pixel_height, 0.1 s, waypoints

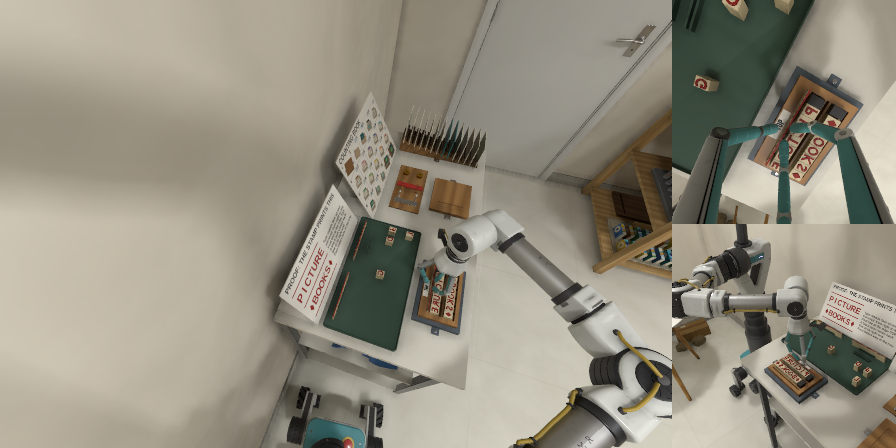R 300 861 337, -2 100 0, 94 2 -35, 21, tips 0 -17 199, 15 9 199, -14 8 199. Camera 935, 0 84 54, 100 1 0

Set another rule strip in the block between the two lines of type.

R414269077500500500499t500501501i500499500m501501500
